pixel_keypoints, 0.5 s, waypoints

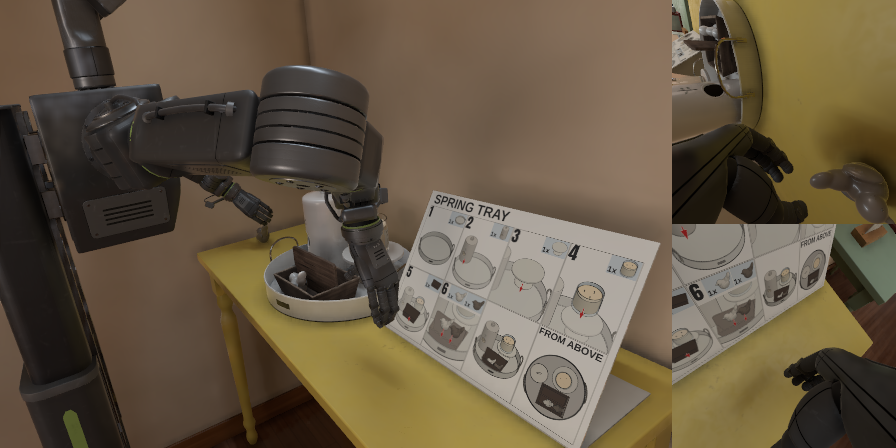R 55 121 754, -25 70 67, 65 63 -43, 81, tips 13 -11 103, 18 89 104, 3 89 105, -11 90 102, -24 88 86. L -237 -18 1439, 50 38 78, -61 -48 63, 28, tips 13 -19 104, 18 -59 105, 3 -59 105, -11 -60 102, -23 -62 92. Base. Camera 517, -10 -94 -32

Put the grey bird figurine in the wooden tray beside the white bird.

R555534501t500500500i500499500m500500500r500500500l500500500 L402484519422499519431513515t500500500i500500500m500501500r500500500l500500500 B500500500
